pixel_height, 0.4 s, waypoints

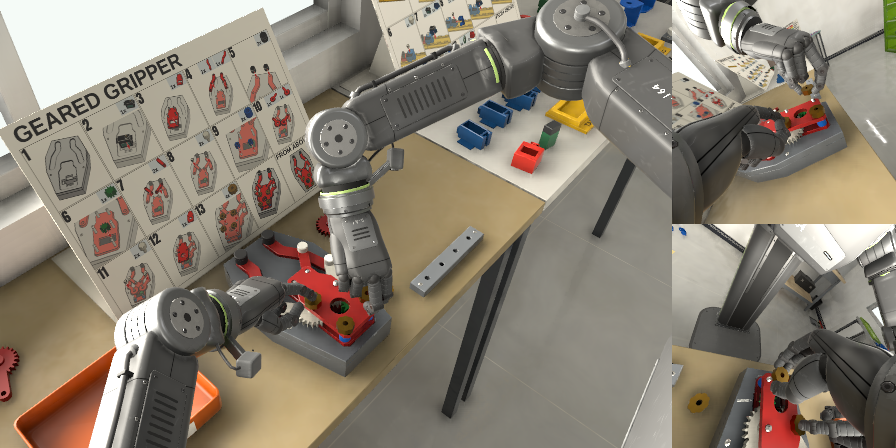R 49 606 464, 0 100 0, 33 0 -94, 16, tips 11 25 104, 20 53 105, 6 55 106, -9 36 47, -18 35 43. L -54 635 427, 32 94 9, -40 22 -89, 0, tips 27 -65 79, 24 -92 102, 4 -33 53, -8 -32 49, -19 -32 46. Base. Camera 701, 1 72 69, 100 -1 0

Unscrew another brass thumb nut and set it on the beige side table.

R368267105500564500485t502508498i499498499m500494498r500499500l501499500 L285331062498500501500t500500500i498507502m500500500r500500500l500500501 B500500500
